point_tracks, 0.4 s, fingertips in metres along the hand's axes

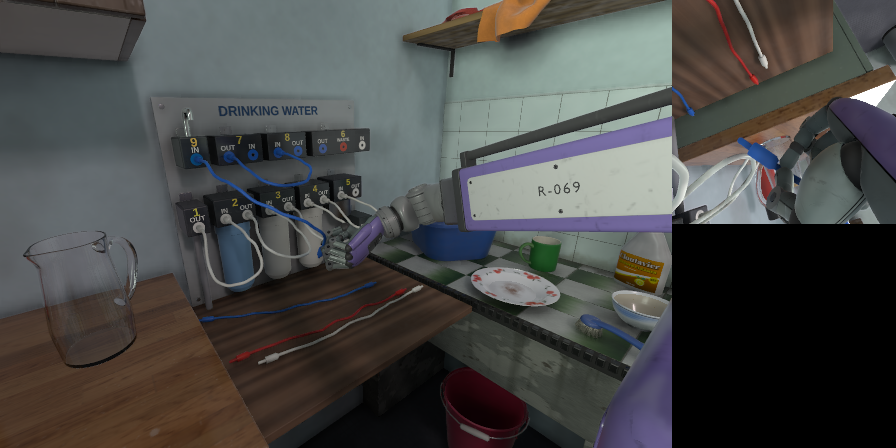R -36 43 645, -96 -11 27, -22 87 -43, 0, tips 18 40 104, 20 54 103, 7 33 70, -8 29 64, -17 31 56. Base. Camera 462, -3 -95 -31
0: (375.0, 251.7, 0.613)
1: (318.6, 239.5, 0.650)
2: (316.2, 248.3, 0.641)
3 thumb: (0.018, 0.040, 0.104)
4 index: (0.020, 0.054, 0.103)
5 middle: (0.007, 0.033, 0.070)
6 ring: (-0.008, 0.029, 0.064)
7 little: (-0.017, 0.031, 0.056)
base: (0.000, 0.000, 0.000)

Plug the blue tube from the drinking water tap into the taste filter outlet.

0: (381.1, 210.5, 0.667)
1: (325.1, 205.0, 0.675)
2: (324.9, 214.2, 0.673)
3 thumb: (0.022, 0.063, 0.084)
4 index: (0.025, 0.033, 0.084)
6 ring: (-0.008, 0.029, 0.063)
7 little: (-0.016, 0.031, 0.057)
